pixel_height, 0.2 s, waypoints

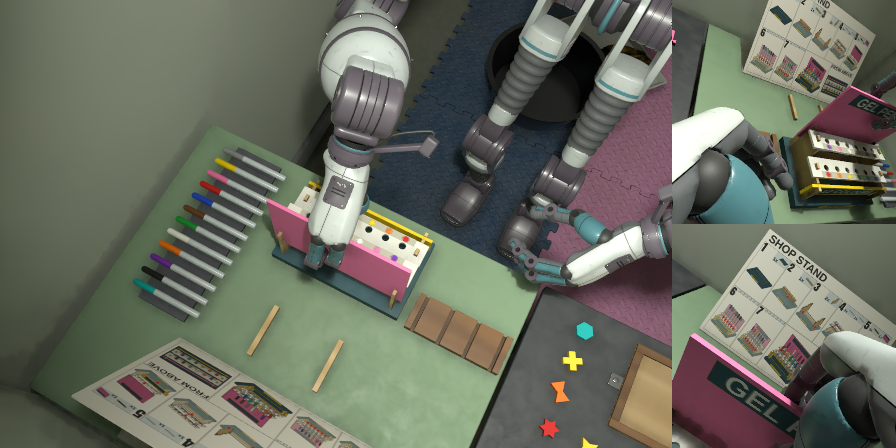R -7 957 347, -5 100 -5, -43 -7 -90, 23, tips 21 35 153, 30 79 155, 5 79 155. L 308 983 378, -65 47 60, 51 -31 80, 40, tips 21 -28 153, 30 -88 155, 6 -88 154. Camera 1147, -1 93 37, 100 1 0

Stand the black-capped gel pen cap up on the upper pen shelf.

R336236218500500500499t500501500i500500500m500501500 L529230163500500500501t500501500i500500500m500500500
